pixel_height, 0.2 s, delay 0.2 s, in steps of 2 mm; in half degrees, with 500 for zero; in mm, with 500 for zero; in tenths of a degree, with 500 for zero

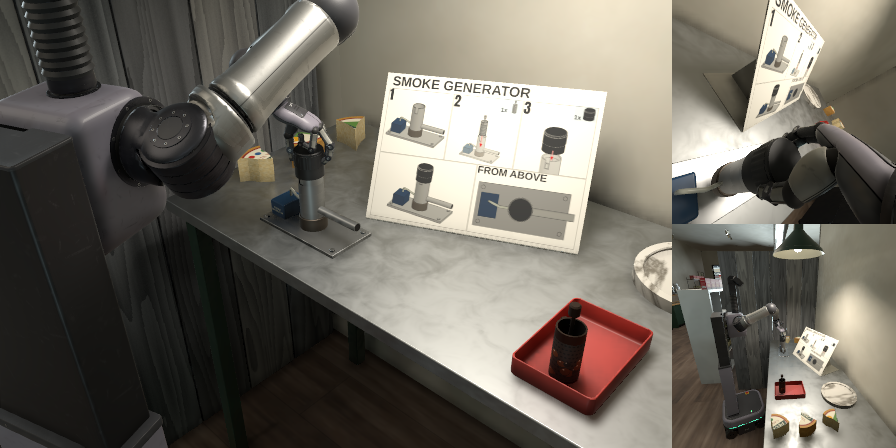R -80 551 1147, 0 100 0, 97 0 -24, 50, tips 11 8 104, 22 71 105, 5 71 105, -9 35 49. Base. Camera 1563, -3 52 85, 100 5 0

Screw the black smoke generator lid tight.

R308156506500612500485t507547483i497476495m500477493r500501498 B500500500
